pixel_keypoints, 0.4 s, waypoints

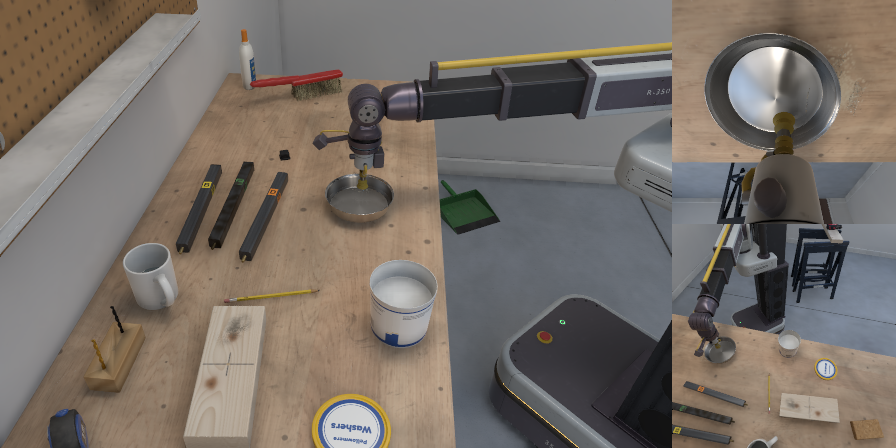R 57 -82 1191, -1 77 63, -13 -63 77, 40. Camera 746, 0 -77 -64

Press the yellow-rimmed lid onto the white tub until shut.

R528339409530431413523407416
